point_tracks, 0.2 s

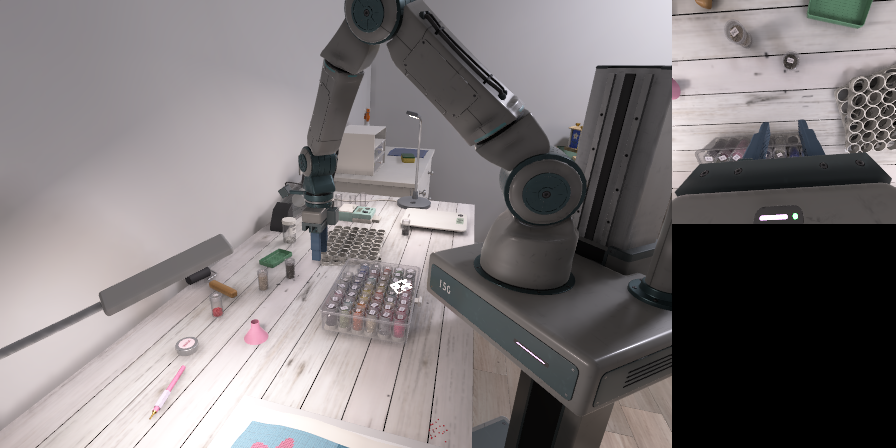R -40 66 983, 0 93 36, 27 -35 90, 40. Base. Camera 1276, 0 -93 -37
0: (317.8, 203.6, 0.940)
1: (314.8, 255.3, 0.956)
2: (322.4, 245.2, 1.010)
base: (0.000, 0.000, 0.000)

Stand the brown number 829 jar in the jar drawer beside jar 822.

0: (299.6, 201.5, 0.959)
1: (297.0, 252.1, 0.977)
2: (305.4, 242.3, 1.030)
